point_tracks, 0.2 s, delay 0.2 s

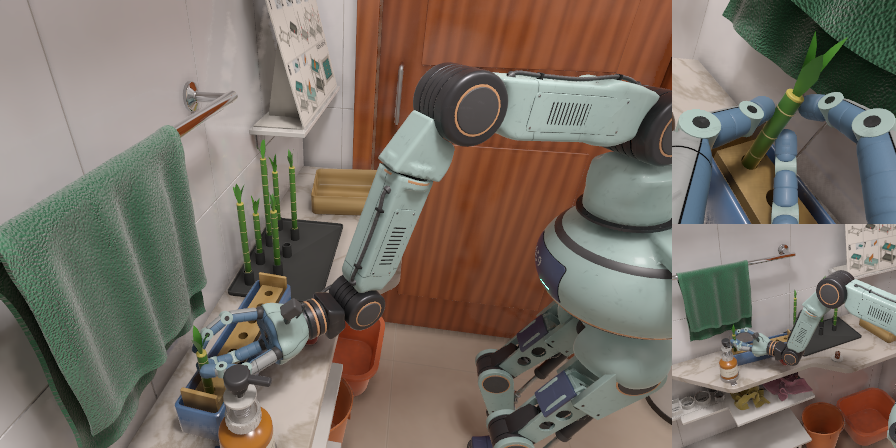R -182 194 605, -86 26 -44, -51 -43 75, 22, tips 0 -16 148, 17 11 147, -16 11 147. Base. Camera 594, 1 -86 -51
0: (284.0, 328.4, 0.657)
1: (211.1, 369.7, 0.589)
2: (202.7, 349.9, 0.620)
3: (0.000, -0.016, 0.148)
4: (0.017, 0.011, 0.147)
5: (-0.016, 0.011, 0.147)
base: (0.000, 0.000, 0.000)

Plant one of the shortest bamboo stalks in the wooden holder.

0: (284.0, 328.5, 0.657)
1: (212.1, 372.3, 0.586)
2: (201.8, 347.9, 0.624)
3: (0.000, -0.022, 0.147)
4: (0.021, 0.012, 0.147)
5: (-0.020, 0.013, 0.147)
